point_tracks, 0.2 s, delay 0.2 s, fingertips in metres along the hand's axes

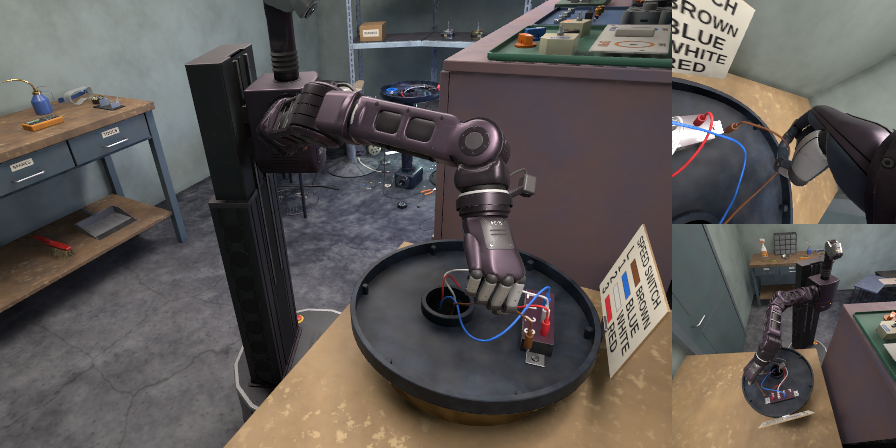R 190 107 576, -10 87 48, 17 49 -86, 0, tips 14 34 90, 17 41 91, 6 38 52, -8 36 47, -19 35 43. Base. Camera 575, -7 -86 -51
0: (514.7, 224.6, 0.519)
1: (483.5, 303.3, 0.585)
2: (490.8, 313.6, 0.567)
3 thumb: (0.014, 0.034, 0.090)
4 index: (0.017, 0.041, 0.091)
5 middle: (0.006, 0.038, 0.052)
6 ring: (-0.008, 0.036, 0.047)
7 little: (-0.019, 0.035, 0.043)
base: (0.000, 0.000, 0.000)

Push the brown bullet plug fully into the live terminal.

0: (511.0, 225.7, 0.518)
1: (480.1, 304.2, 0.584)
2: (487.3, 314.7, 0.567)
3 thumb: (0.016, 0.041, 0.087)
4 index: (0.018, 0.034, 0.086)
5 middle: (0.006, 0.038, 0.053)
6 ring: (-0.008, 0.035, 0.047)
7 little: (-0.018, 0.035, 0.044)
